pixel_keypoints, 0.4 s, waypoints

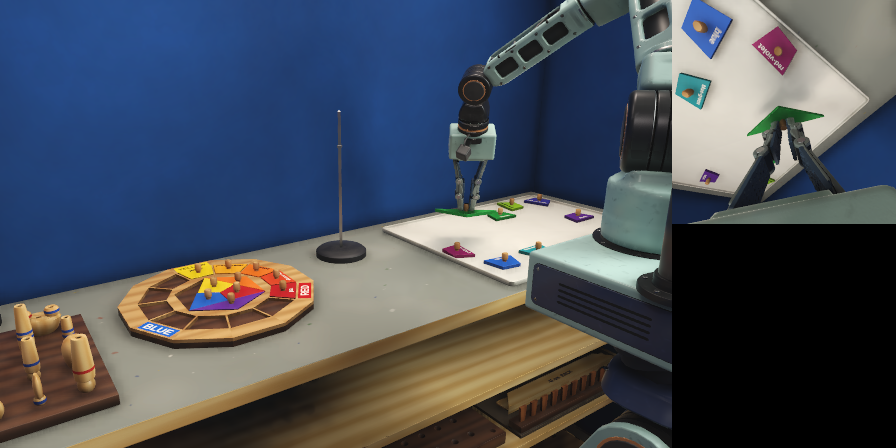R 302 -54 1316, 6 82 57, -99 -3 15, 12. Base. Camera 448, -2 -95 -30

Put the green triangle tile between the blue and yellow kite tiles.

R616409420624484417616483422 B500501500
